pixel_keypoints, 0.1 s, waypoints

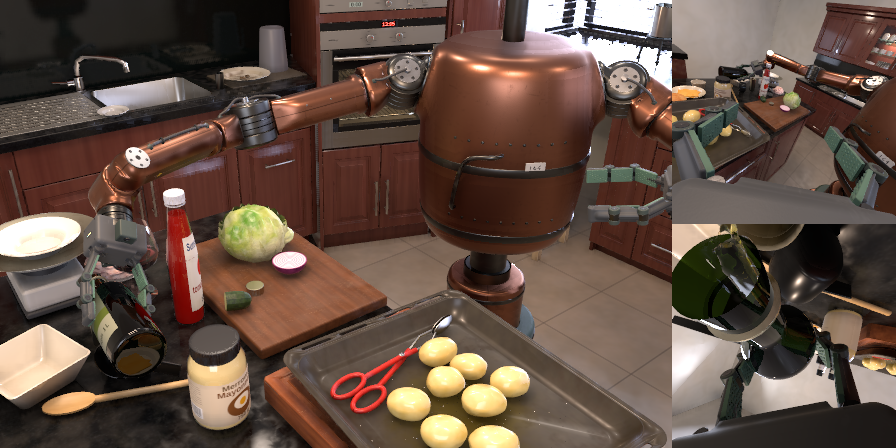R -360 154 1073, 21 81 -54, 74 23 63, 83. L 419 -51 1087, -94 1 35, 30 -46 83, 138. Camera 766, -1 -89 -46

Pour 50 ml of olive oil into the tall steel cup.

R282544500260629507305641493 L829451500748425500750485500
